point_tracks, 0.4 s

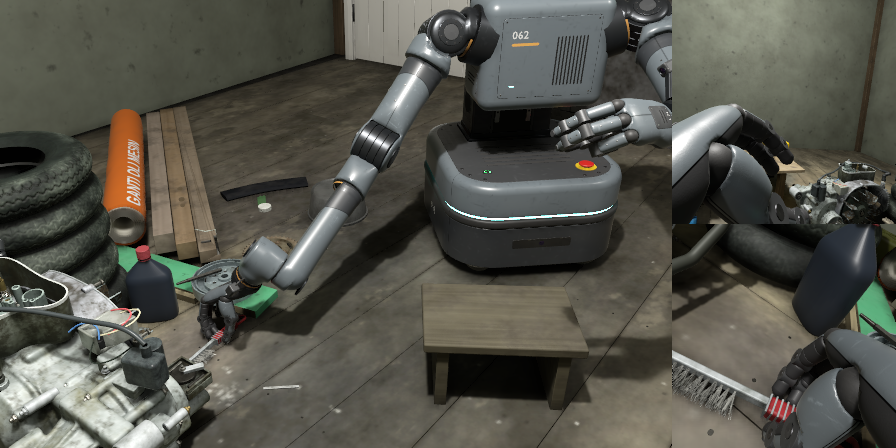R -254 237 1317, -6 96 28, -84 -20 50, 24, tips 17 26 123, 25 68 125, 6 66 124, -13 40 67. L 334 -120 873, -80 34 49, 53 6 84, 44, tips 16 -16 124, 26 -77 124, 6 -77 125, -13 -40 67. Camera 859, -4 -87 -49
0: (217.9, 281.1, 1.283)
1: (225.3, 335.8, 1.306)
2: (210.1, 330.0, 1.328)
3: (0.017, 0.026, 0.123)
4: (0.025, 0.068, 0.125)
5: (0.006, 0.066, 0.124)
6: (-0.013, 0.040, 0.067)
10: (657.1, 103.3, 0.815)
11: (572.7, 143.3, 0.901)
12: (563.2, 135.6, 0.846)
13: (0.016, -0.016, 0.124)
14: (0.026, -0.077, 0.124)
15: (0.006, -0.077, 0.125)
16: (-0.013, -0.040, 0.067)

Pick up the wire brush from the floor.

0: (218.1, 280.8, 1.284)
1: (223.6, 334.7, 1.309)
2: (212.5, 330.5, 1.325)
3: (0.017, 0.032, 0.123)
4: (0.025, 0.061, 0.125)
5: (0.006, 0.058, 0.125)
6: (-0.013, 0.041, 0.067)
10: (657.0, 103.6, 0.815)
11: (572.7, 143.7, 0.901)
12: (563.1, 136.0, 0.846)
13: (0.017, -0.016, 0.124)
14: (0.026, -0.076, 0.124)
